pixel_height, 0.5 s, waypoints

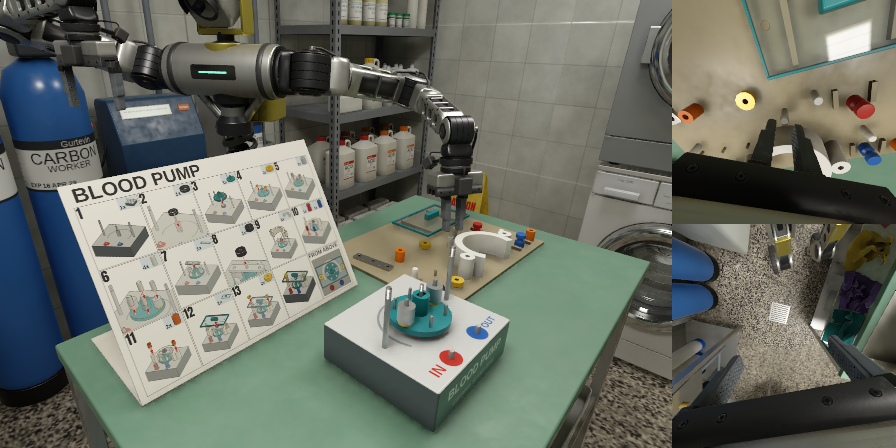R -505 126 918, 0 100 0, 96 0 -29, 110. L 267 377 866, 4 99 -14, 96 0 27, 22. Base. Camera 440, 0 40 92, 100 -1 0

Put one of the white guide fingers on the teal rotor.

R096102314500500500500 L449238030 B500500500
